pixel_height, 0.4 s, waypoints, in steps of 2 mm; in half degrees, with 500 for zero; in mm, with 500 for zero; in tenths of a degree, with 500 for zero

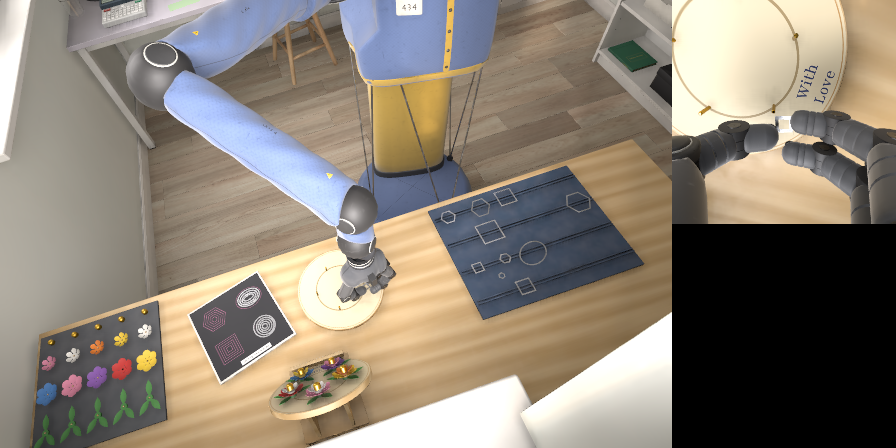R -52 1016 435, 2 100 2, 85 -3 52, 6, tips 0 -16 159, 15 15 160, -15 9 159. Base. Camera 1848, -11 84 53, 99 13 0

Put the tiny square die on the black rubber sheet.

R310311416500502501497t500501499i500497499m500500500 B500500500
